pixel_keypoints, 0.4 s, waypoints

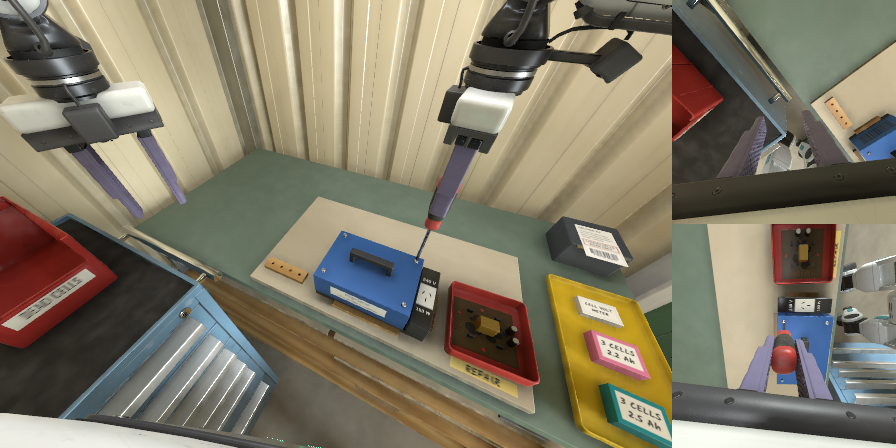R 174 -36 364, 0 71 71, -55 59 -59, 29. L -301 -38 378, 0 70 71, 82 -40 40, 53. Base. Head 8 45. Camera 498, 0 -71 -71

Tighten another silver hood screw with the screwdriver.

R637353505602459482610470525 L271360500 B500500500
